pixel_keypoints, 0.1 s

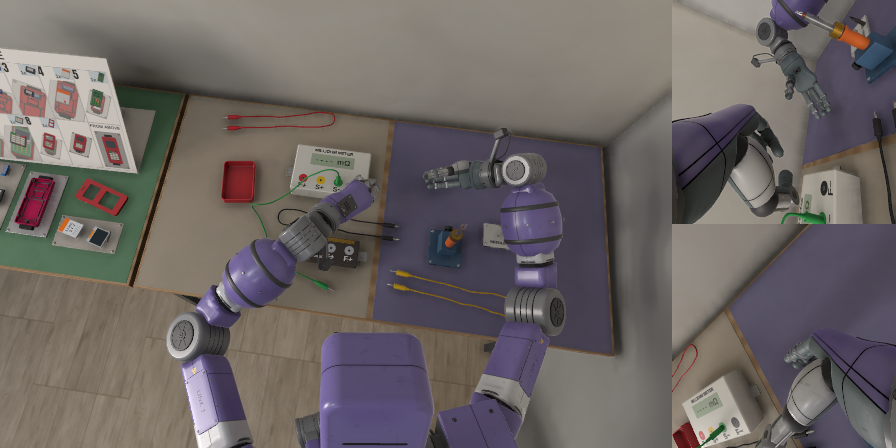R 223 -115 1075, -96 12 24, 23 -11 97, 96, tips 15 -12 123, 21 106 124, 4 106 125, -13 107 122. L 44 -73 1013, 4 -35 94, -88 43 20, 10, tips 17 -29 107, 17 -65 108, 6 -43 74, -10 -40 66. Base. Camera 1068, 1 -33 -94

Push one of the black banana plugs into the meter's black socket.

R643416500 L521475499517464503527453503t500500500i500500500m500500500r500500500 B500500500
